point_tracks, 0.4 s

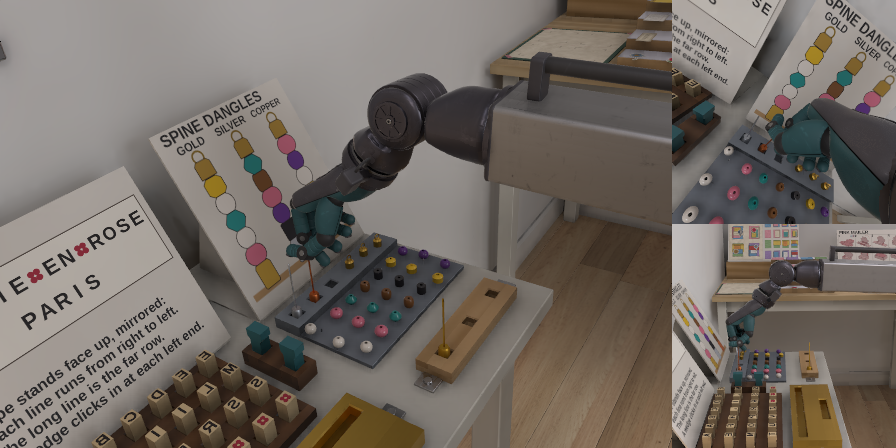R -17 45 777, 2 91 42, -79 -24 56, 0, tips 45 69 96, 20 40 112, 6 31 96, -8 27 80, -18 28 68. Base. Camera 1300, -11 -85 -51
0: (317.8, 168.2, 0.727)
1: (327.5, 261.5, 0.771)
2: (315.0, 257.2, 0.782)
3: (0.045, 0.069, 0.096)
4: (0.020, 0.040, 0.112)
5: (0.006, 0.031, 0.096)
6: (-0.008, 0.027, 0.080)
7: (-0.018, 0.028, 0.068)
base: (0.000, 0.000, 0.000)

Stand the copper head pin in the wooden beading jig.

0: (318.2, 178.5, 0.732)
1: (327.8, 270.6, 0.776)
2: (315.2, 266.2, 0.788)
5: (0.006, 0.031, 0.095)
6: (-0.008, 0.026, 0.080)
